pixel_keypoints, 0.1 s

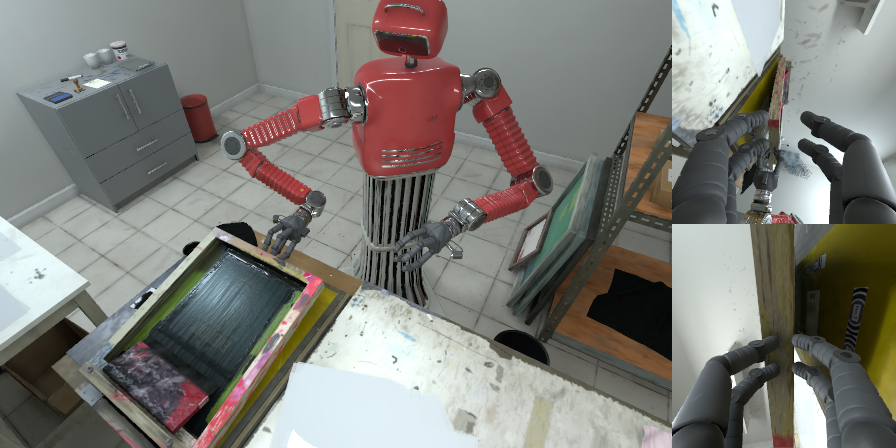R -199 91 1133, -53 67 -52, 10 66 74, 13, tips 18 -12 143, 18 17 148, -18 17 147, -18 -13 143. L 179 93 1009, -84 50 -20, -14 -57 -81, 34, tips 18 26 147, 18 -25 146, -18 -25 147, -18 25 147. Camera 946, -5 -73 -68

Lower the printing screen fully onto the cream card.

R455511501433554516434559509t500500501i500488496m500490496r500502500 L598517499564542496564559502t500501500i500501500m500500500r500500500
